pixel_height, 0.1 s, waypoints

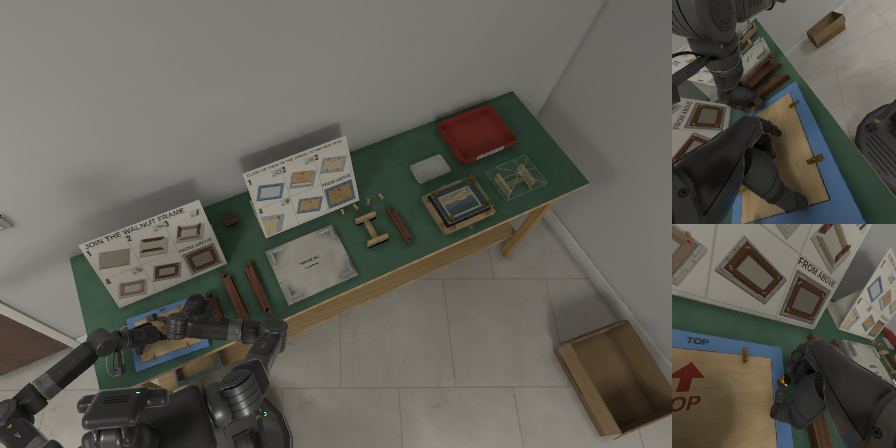R -484 1690 510, 0 100 0, 15 0 99, 14, tips 17 26 107, 18 66 107, 6 44 68, -10 42 60, -22 40 54. L -613 1684 387, 0 100 0, -88 0 -48, 68, tips 15 10 123, 15 -102 124, 6 -44 74, -10 -40 66, -21 -39 60. Base. Camera 1709, 1 89 46, 100 -1 0

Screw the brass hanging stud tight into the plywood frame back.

R197311017500490500497t500502500i499500500m500500505r500499505l501500505 L155345010498498502485t503499500i499511503m500500500r500500500l499500501 B500501500
